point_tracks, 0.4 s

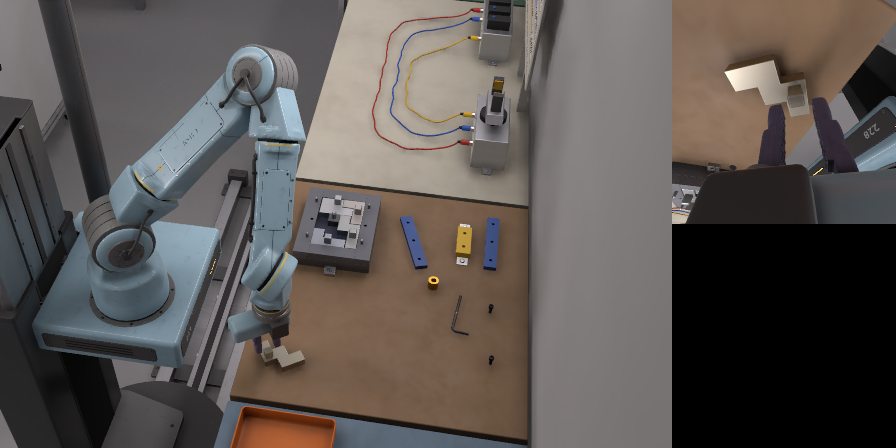R -116 217 1575, -2 71 70, -91 28 -30, 25. Base. Camera 2163, 2 -71 -70
0: (270.0, 298.1, 1.491)
1: (283.7, 336.2, 1.582)
2: (261.2, 344.0, 1.568)
base: (0.000, 0.000, 0.000)

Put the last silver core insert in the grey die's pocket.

0: (270.1, 300.6, 1.494)
1: (283.7, 338.5, 1.585)
2: (261.3, 346.4, 1.571)
